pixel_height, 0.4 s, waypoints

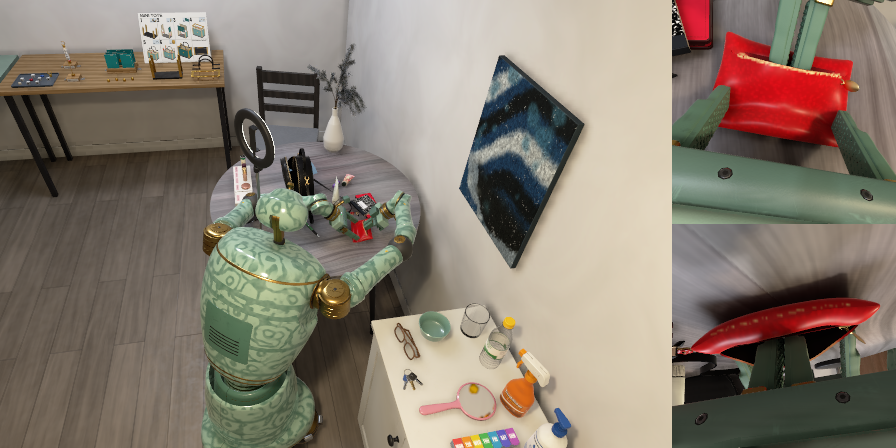R 179 1286 1383, -68 73 -2, 4 1 -100, 4. L 149 1287 1378, 76 65 4, 4 1 -100, 93. Base. Camera 1306, 3 68 74, 100 -5 0

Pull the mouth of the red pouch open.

R362226028499500487502 L354230009500500503502 B500500500
